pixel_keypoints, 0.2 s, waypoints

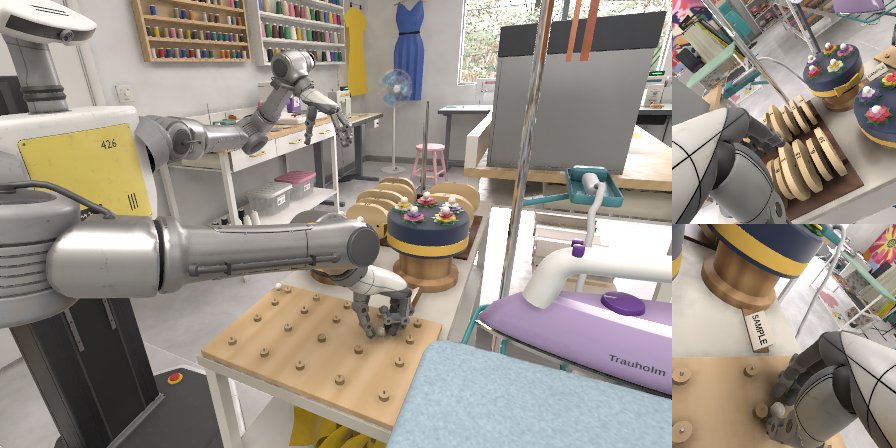R 80 184 648, 4 92 38, 94 -17 30, 22, tips 15 32 134, 25 70 136, 7 69 136, -11 43 71. L -31 -237 1049, 5 92 38, -93 -10 36, 104, tips 9 10 133, 25 -112 135, 6 -113 135, -11 -113 131. Base. Camera 452, -5 -92 -38

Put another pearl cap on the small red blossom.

R544566501534658502553650500t500501500i500498500m500500500r500500500 L486310500469375500508376500 B500500500
